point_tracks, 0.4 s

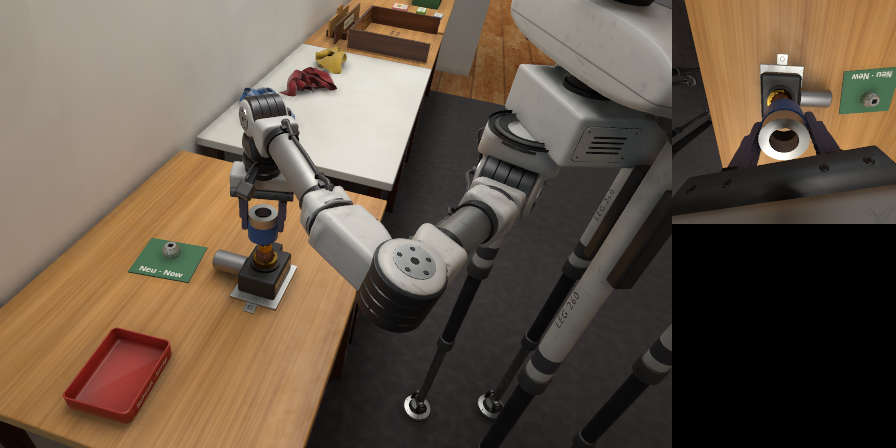R -139 -2 872, -11 77 63, -99 -8 -7, 56. Base. Camera 718, 10 -77 -63
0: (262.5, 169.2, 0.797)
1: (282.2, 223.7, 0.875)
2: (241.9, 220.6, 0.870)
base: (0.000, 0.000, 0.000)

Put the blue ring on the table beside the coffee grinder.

0: (250.8, 154.4, 0.827)
1: (263.2, 214.9, 0.887)
2: (240.7, 198.8, 0.919)
